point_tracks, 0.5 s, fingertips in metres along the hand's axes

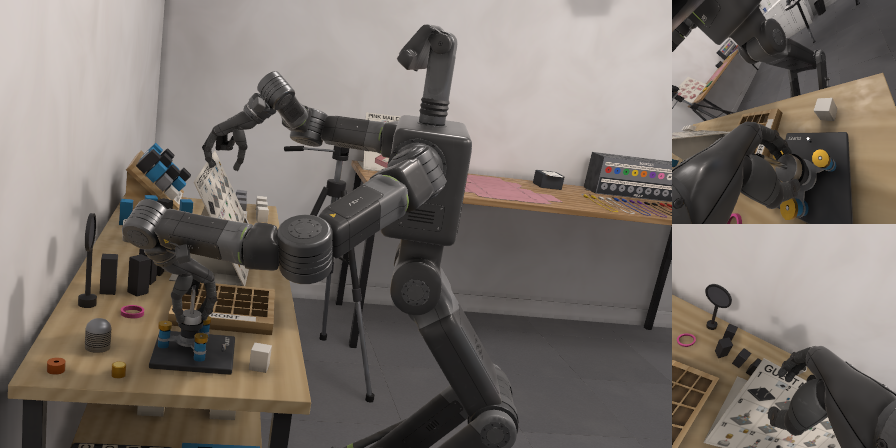R -276 -149 1771, -14 95 27, -99 -16 6, 45, tips 15 17 124, 24 77 125, 7 77 126, -10 40 66, -21 40 59. L -288 180 1431, -14 95 28, -73 9 -68, 34, tips 17 -21 124, 24 -70 125, 6 -70 125, -11 -42 56, -22 -41 51. Base. Camera 690, 14 -95 -27
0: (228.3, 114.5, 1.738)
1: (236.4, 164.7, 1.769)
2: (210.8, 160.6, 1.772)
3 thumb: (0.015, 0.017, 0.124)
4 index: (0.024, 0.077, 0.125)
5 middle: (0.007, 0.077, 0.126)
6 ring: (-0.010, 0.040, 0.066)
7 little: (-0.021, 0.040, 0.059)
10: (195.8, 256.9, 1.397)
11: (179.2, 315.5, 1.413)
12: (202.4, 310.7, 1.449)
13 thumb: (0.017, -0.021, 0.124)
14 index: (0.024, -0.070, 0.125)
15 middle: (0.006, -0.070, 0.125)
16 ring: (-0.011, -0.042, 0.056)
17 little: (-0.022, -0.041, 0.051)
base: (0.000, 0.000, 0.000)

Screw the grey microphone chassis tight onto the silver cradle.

0: (228.4, 114.5, 1.738)
1: (236.4, 164.7, 1.770)
2: (210.9, 160.6, 1.773)
3 thumb: (0.014, 0.017, 0.124)
6 ring: (-0.010, 0.040, 0.065)
10: (197.0, 256.5, 1.400)
11: (182.2, 316.9, 1.408)
12: (200.8, 308.7, 1.457)
13 thumb: (0.017, -0.019, 0.124)
14 index: (0.024, -0.072, 0.125)
15 middle: (0.006, -0.072, 0.125)
16 ring: (-0.011, -0.043, 0.056)
